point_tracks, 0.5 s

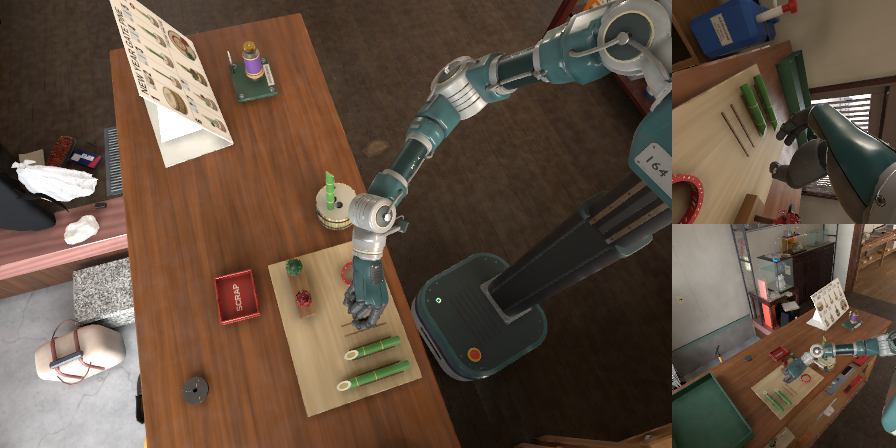R 38 184 884, -48 66 58, 48 75 -46, 32, tips 15 24 124, 24 70 125, 6 70 125, -10 40 66, -22 39 60. Base. Camera 968, 1 -41 -91
0: (383.7, 276.8, 0.814)
1: (347.0, 299.8, 0.895)
2: (359.1, 320.3, 0.872)
3: (0.015, 0.024, 0.124)
4: (0.024, 0.070, 0.125)
5: (0.006, 0.070, 0.125)
6: (-0.010, 0.040, 0.066)
7: (-0.022, 0.039, 0.060)
base: (0.000, 0.000, 0.000)

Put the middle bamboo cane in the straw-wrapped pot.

0: (369.1, 336.1, 0.769)
1: (348.0, 342.7, 0.878)
2: (357.7, 366.4, 0.855)
6: (-0.010, 0.040, 0.065)
7: (-0.021, 0.039, 0.059)
